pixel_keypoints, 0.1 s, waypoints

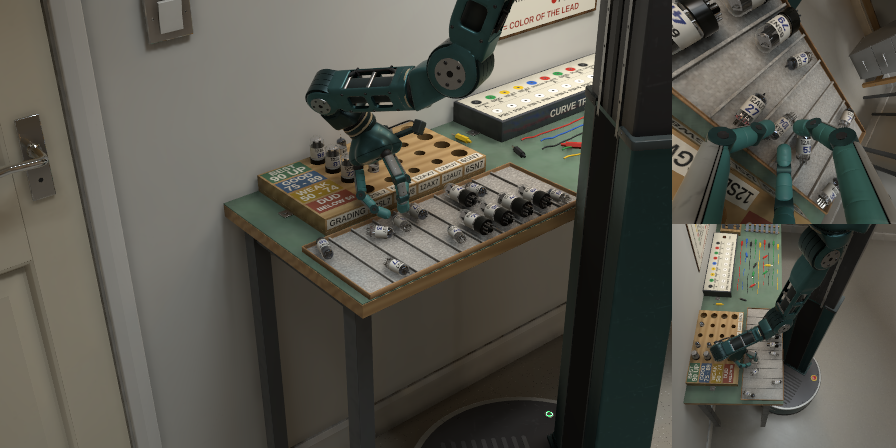R 110 -32 1696, 36 93 -4, -60 20 -77, 26, tips 0 -22 153, 19 11 153, -19 11 152. Base. Camera 859, -4 -87 -49

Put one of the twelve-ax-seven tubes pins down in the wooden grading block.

R538394501568482500555489503t500500500i500500500m500500500 B500500500
